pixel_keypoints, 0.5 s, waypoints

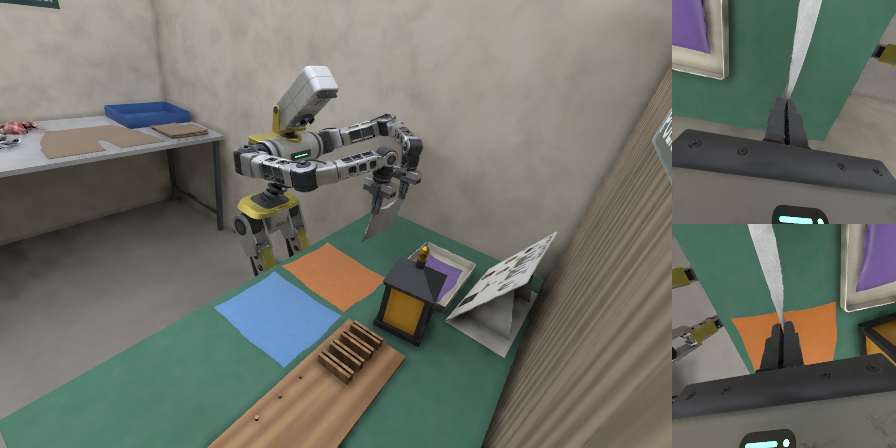R 146 -50 1239, -12 86 50, 78 39 -48, 3. L 273 -117 1385, -12 86 50, -78 -39 49, 2. Base. Camera 1596, 13 -86 -50

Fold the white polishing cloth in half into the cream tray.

R545435500535477502543482497 L572417500564457498566458502 B594500492
